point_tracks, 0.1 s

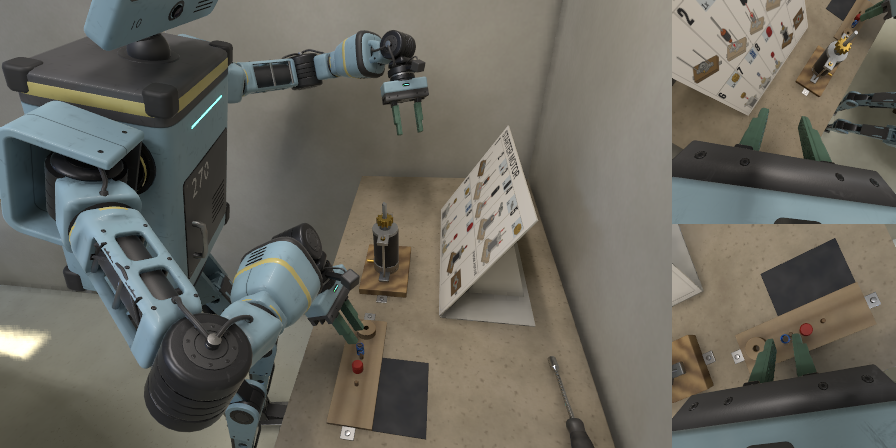R 34 207 799, 50 80 34, -39 56 -74, 24. L 189 -244 1066, 16 98 7, -98 16 -7, 43. Base. Camera 695, -9 -82 -57
0: (320.9, 283.7, 0.758)
1: (356.7, 321.9, 0.815)
2: (348.6, 338.9, 0.783)
10: (401.9, 80.9, 1.057)
11: (396.8, 129.8, 1.064)
12: (420.5, 126.2, 1.068)
base: (0.000, 0.000, 0.000)

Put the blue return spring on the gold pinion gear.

0: (321.8, 284.0, 0.759)
1: (357.4, 322.2, 0.816)
2: (349.4, 339.2, 0.784)
10: (402.0, 81.0, 1.058)
11: (396.9, 129.9, 1.064)
12: (420.6, 126.3, 1.068)
